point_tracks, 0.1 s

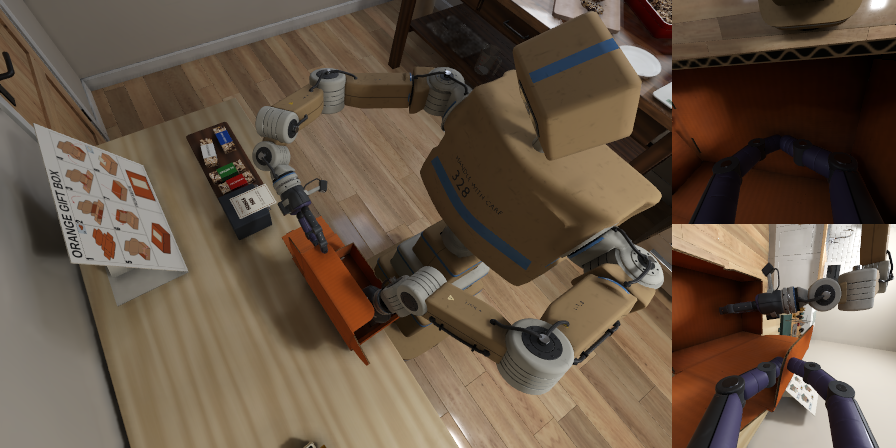R -32 53 759, 48 88 -2, 26 -16 -95, 0, tips 0 -5 146, 0 10 146. L 56 232 908, -36 35 86, 47 87 -15, 0, tips 0 3 141, 0 -8 144. Base. Camera 1781, 6 -47 -88
0: (295.1, 199.8, 0.761)
1: (319.7, 246.8, 0.769)
2: (321.7, 245.9, 0.750)
3: (0.000, -0.005, 0.146)
4: (0.000, 0.010, 0.146)
10: (376.7, 302.7, 0.805)
11: (357.6, 312.4, 0.907)
12: (354.0, 305.7, 0.910)
13: (0.000, 0.003, 0.141)
14: (0.000, -0.008, 0.144)
base: (0.000, 0.000, 0.000)

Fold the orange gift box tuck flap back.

0: (294.8, 202.1, 0.768)
1: (319.0, 248.7, 0.776)
2: (321.7, 247.5, 0.758)
3: (0.000, 0.011, 0.137)
4: (0.000, -0.017, 0.133)
10: (376.2, 303.8, 0.815)
11: (357.8, 313.6, 0.918)
12: (354.2, 306.9, 0.921)
13: (0.000, -0.003, 0.139)
14: (0.000, 0.014, 0.134)
